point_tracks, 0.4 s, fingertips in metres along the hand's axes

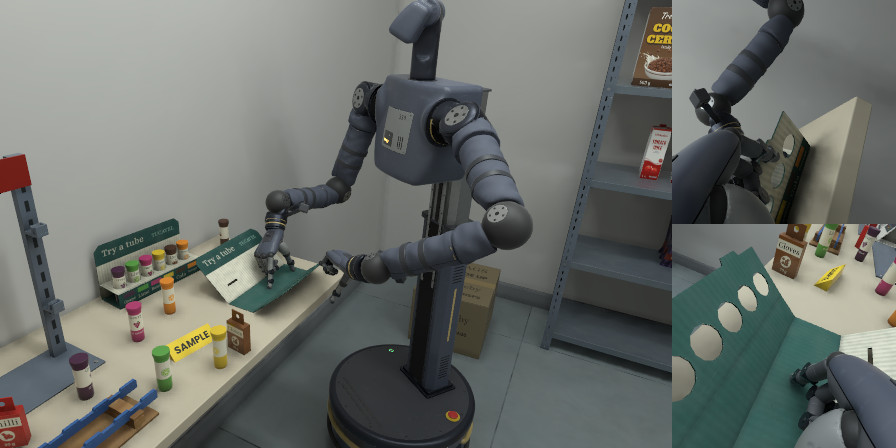R -156 151 1394, 27 93 23, -47 34 -82, 72, tips 15 -11 122, 15 108 123, 7 43 74, -10 40 66, -21 39 60. L -18 152 1301, -54 63 56, 18 73 -66, 72, tips 15 12 123, 16 -105 124, 6 -44 75, -10 -40 66, -21 -39 60. Base. Camera 1502, 4 -92 -39
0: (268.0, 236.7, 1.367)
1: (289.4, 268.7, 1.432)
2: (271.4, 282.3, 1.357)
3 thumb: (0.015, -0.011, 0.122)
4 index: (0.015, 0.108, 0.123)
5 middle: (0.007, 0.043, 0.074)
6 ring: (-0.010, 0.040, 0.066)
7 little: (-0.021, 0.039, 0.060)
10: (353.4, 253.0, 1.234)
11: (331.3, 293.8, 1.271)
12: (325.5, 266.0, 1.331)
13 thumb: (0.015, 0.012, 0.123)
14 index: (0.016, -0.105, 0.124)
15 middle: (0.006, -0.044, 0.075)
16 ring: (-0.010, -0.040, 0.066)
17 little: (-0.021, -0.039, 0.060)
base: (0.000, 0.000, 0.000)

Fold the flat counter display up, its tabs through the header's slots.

0: (272.7, 233.9, 1.358)
1: (292.3, 267.1, 1.421)
2: (275.4, 279.5, 1.350)
3 thumb: (0.012, -0.007, 0.122)
4 index: (0.015, 0.110, 0.122)
6 ring: (-0.010, 0.041, 0.066)
10: (358.9, 264.7, 1.237)
11: (335.5, 304.1, 1.275)
12: (330.0, 275.4, 1.334)
14 index: (0.016, -0.106, 0.124)
